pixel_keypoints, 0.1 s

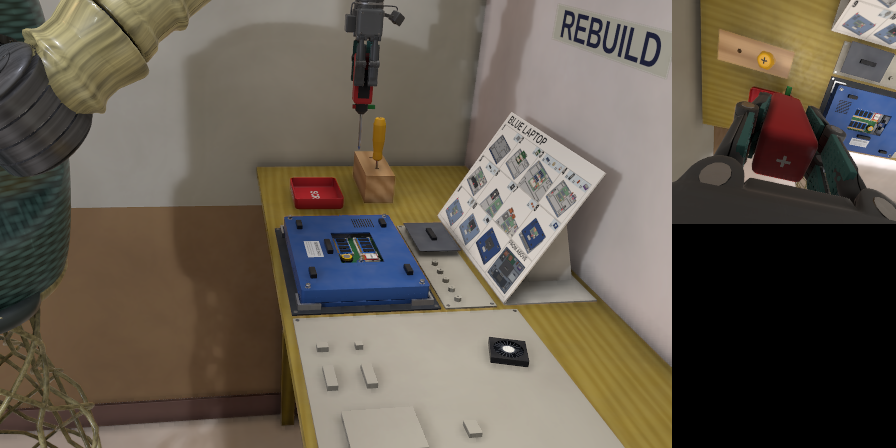R 63 -333 1523, -5 92 39, 10 39 -91, 41. Camera 607, 5 -91 -40

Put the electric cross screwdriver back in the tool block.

R530192532525269528528275535
